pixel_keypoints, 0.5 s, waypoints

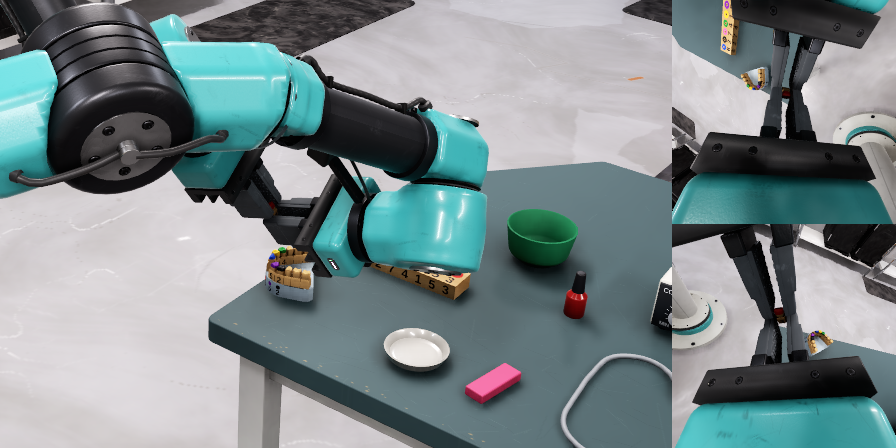R -54 -2 1181, -82 -5 58, 40 -77 50, 11. L -82 -25 1167, 42 64 65, -39 77 -50, 10. Camera 757, 6 -87 -49

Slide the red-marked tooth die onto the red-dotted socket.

R543505500439522497457472503 L364343500416476501426449499
